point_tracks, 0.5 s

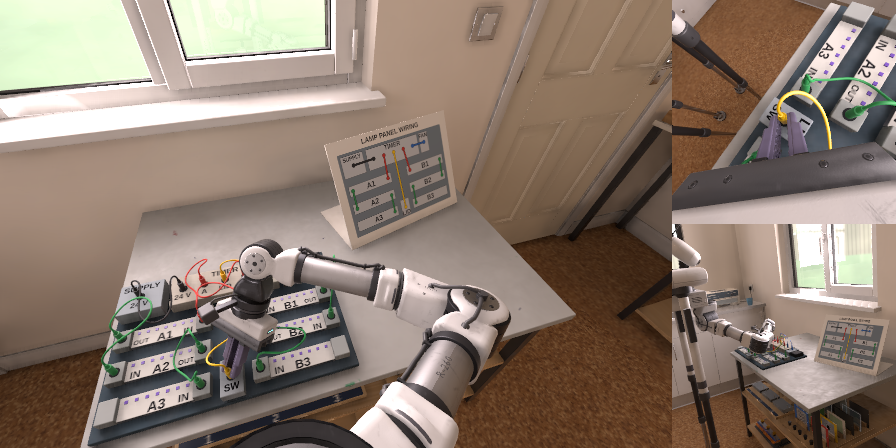R -199 274 577, -30 94 15, -87 -33 35, 11. Base. Camera 654, 0 -72 -69
0: (247.0, 309.8, 0.559)
1: (237.1, 370.4, 0.572)
2: (225.0, 362.4, 0.583)
base: (0.000, 0.000, 0.000)

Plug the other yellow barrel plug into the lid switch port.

0: (247.2, 308.9, 0.559)
1: (240.3, 371.5, 0.569)
2: (222.3, 359.6, 0.585)
